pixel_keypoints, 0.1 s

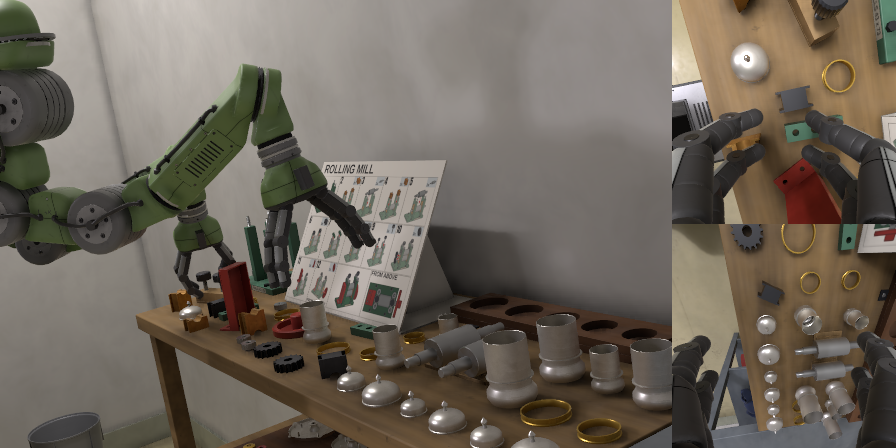R -21 50 1245, 37 93 10, 81 -37 46, 126, tips 18 -74 147, 18 74 147, -18 74 147, -18 -74 147. L -253 122 1728, 15 90 41, 93 -27 26, 37, tips 19 26 146, 18 -27 147, -18 -26 147, -18 26 147. Base. Camera 430, -17 -97 -16

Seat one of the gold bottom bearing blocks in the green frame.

R454435500443580500525521500i500500500m500500500r500500500 L346529475380587487356598497t500499500i500500500m500500500r500500500 B500500500
